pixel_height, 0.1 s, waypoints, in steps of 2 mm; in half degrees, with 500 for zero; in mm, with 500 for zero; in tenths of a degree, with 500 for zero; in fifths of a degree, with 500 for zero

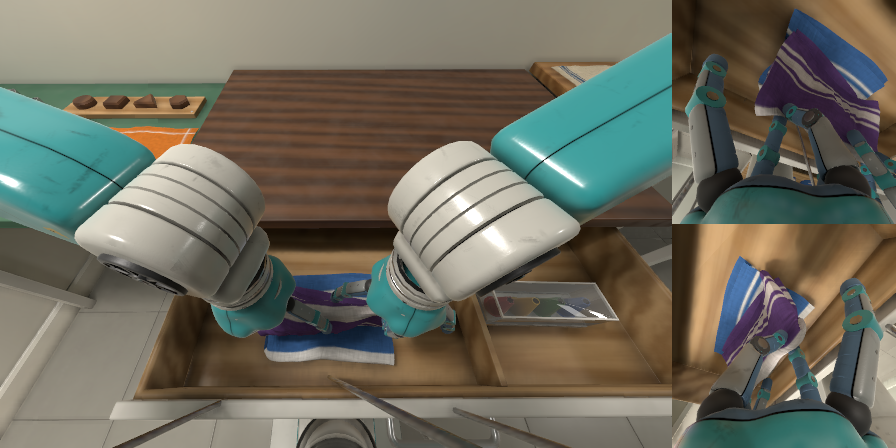R 73 320 73, -1 100 0, -26 -1 -97, 0, tips 0 -3 125, 75 0 122, 0 9 127, -75 0 122. L -86 324 72, 1 100 -1, 25 1 97, 0, tips 0 8 125, 75 0 122, 0 -4 127, -75 0 122. Base. Head -1 56. Camera 1157, 0 83 56, 100 0 0

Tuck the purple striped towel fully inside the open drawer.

R389310420500500500500t500533472i501500500m500453452r499500500 L272311418500500500500t500465470i500500500m500549452r499500500 B500500500 E497500
